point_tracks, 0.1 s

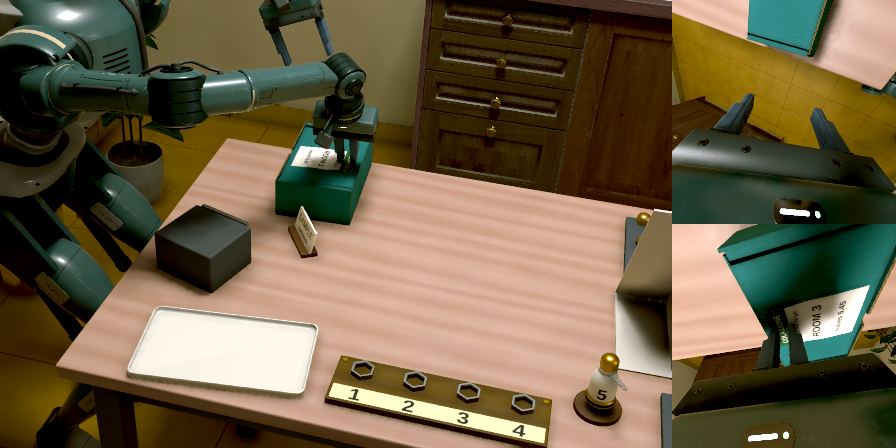R 21 -126 1766, 4 59 80, -98 -14 16, 13. L -56 -338 1884, 32 82 47, -92 17 34, 80. Base. Camera 977, 4 -83 -56
0: (344.0, 110.9, 1.669)
1: (355.0, 156.4, 1.763)
2: (337.7, 154.1, 1.768)
10: (285.5, -3.7, 1.827)
11: (283.7, 58.5, 1.901)
12: (329.8, 46.9, 1.867)
base: (0.000, 0.000, 0.000)

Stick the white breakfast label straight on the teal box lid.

0: (341.9, 109.5, 1.669)
1: (352.5, 155.2, 1.763)
2: (335.0, 152.7, 1.768)
10: (285.9, -3.2, 1.827)
11: (284.1, 59.0, 1.901)
12: (330.2, 47.4, 1.867)
